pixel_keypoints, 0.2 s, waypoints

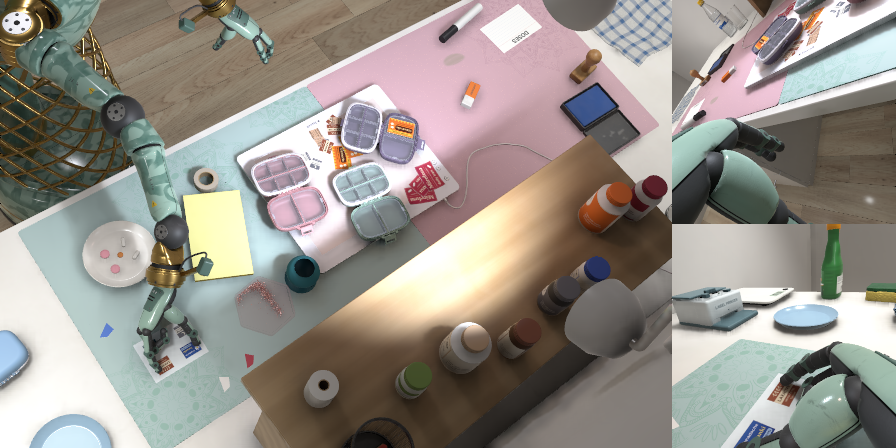R -266 213 1367, 38 83 40, -74 53 -41, 42, tips 18 2 105, 15 77 106, 5 37 60. L -186 -338 1626, -17 42 89, -97 -21 -9, 81, tips 13 10 103, 18 -89 104, 3 -89 105. Camera 1363, 17 -42 -89

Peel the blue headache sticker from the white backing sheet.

R306607504351680502328705507t495506500i498492500m500500498 L410185500380235500430253500
